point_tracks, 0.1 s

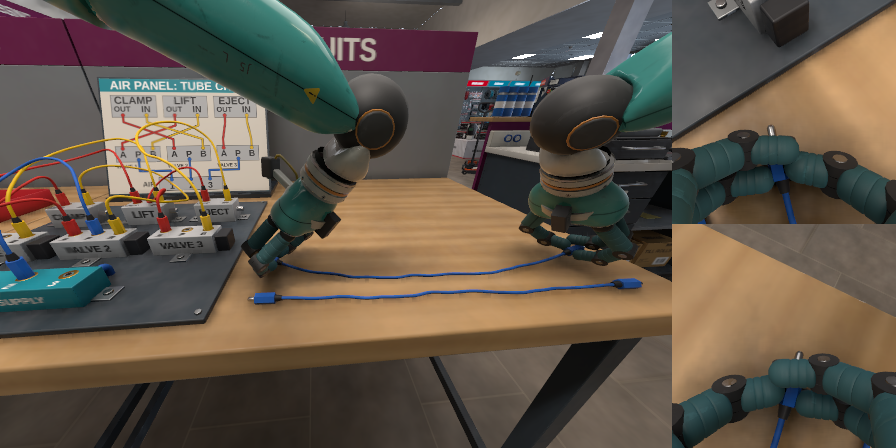R 371 40 355, 55 63 55, 55 23 -80, 0, tips 0 -8 129, 12 0 127, -12 14 131. L -97 53 335, -55 65 52, 49 -25 83, 0, tips 0 9 129, 12 0 126, -12 -13 131. Base. Head 0 26. Camera 1058, 0 -90 -43
0: (571.9, 195.5, 0.289)
1: (560.5, 246.4, 0.363)
2: (578.0, 250.4, 0.347)
3: (0.000, -0.008, 0.129)
4: (0.012, 0.000, 0.127)
5: (-0.012, 0.014, 0.131)
10: (309.2, 202.2, 0.273)
11: (274.7, 255.8, 0.344)
12: (264.9, 260.9, 0.327)
13: (0.000, 0.009, 0.129)
14: (0.012, 0.000, 0.126)
15: (-0.012, -0.013, 0.131)
base: (0.000, 0.000, 0.000)
head: (0.001, 0.449)

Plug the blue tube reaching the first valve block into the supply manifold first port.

0: (584.6, 174.1, 0.280)
1: (562.9, 237.2, 0.353)
2: (581.6, 241.2, 0.337)
3: (0.000, -0.003, 0.125)
4: (0.012, 0.000, 0.128)
5: (-0.012, 0.005, 0.127)
10: (306.2, 188.6, 0.267)
11: (275.4, 248.8, 0.338)
12: (265.3, 253.7, 0.322)
13: (0.000, 0.003, 0.125)
14: (0.012, -0.001, 0.128)
15: (-0.012, -0.003, 0.126)
